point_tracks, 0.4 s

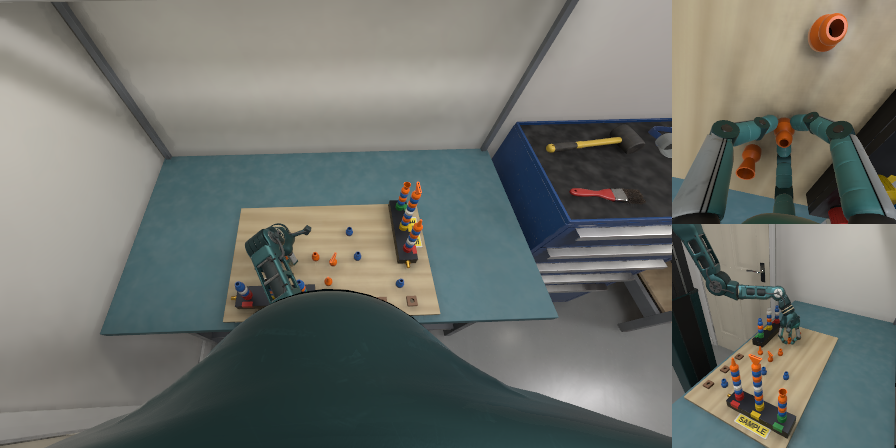R -167 110 915, 0 51 86, -11 85 -51, 19, tips 0 -17 151, 15 9 151, -16 9 151. Base. Camera 867, 0 -51 -86
0: (276.4, 240.1, 0.812)
1: (284.3, 251.8, 0.925)
2: (281.8, 262.8, 0.905)
3: (0.000, -0.017, 0.151)
4: (0.015, 0.009, 0.151)
5: (-0.016, 0.009, 0.151)
base: (0.000, 0.000, 0.000)

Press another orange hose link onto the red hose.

0: (275.7, 238.4, 0.802)
1: (283.6, 251.1, 0.914)
2: (281.3, 261.1, 0.896)
3: (0.000, 0.009, 0.136)
4: (-0.017, -0.010, 0.125)
5: (0.016, -0.009, 0.127)
